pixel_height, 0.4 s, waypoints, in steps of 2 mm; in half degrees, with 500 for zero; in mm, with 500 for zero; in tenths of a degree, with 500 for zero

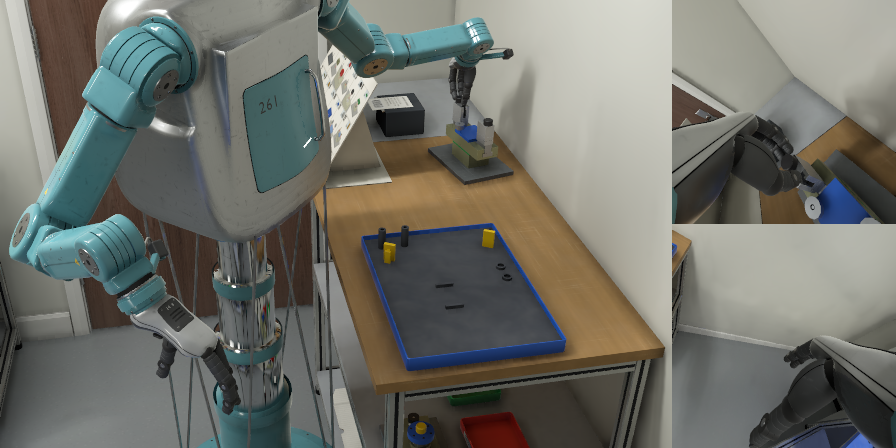R -195 795 892, 0 100 0, 86 0 -51, 96, tips 15 -12 123, 21 106 124, 4 106 125. L 311 880 2064, 1 100 0, 24 -1 -97, 26, tips 15 -27 124, 24 -68 126, 7 -67 126. Base. Camera 1888, 0 52 85, 100 1 0

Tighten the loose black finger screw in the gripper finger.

R196384547 L460096505500465501499t500500500i500500500m500500500 B500500500
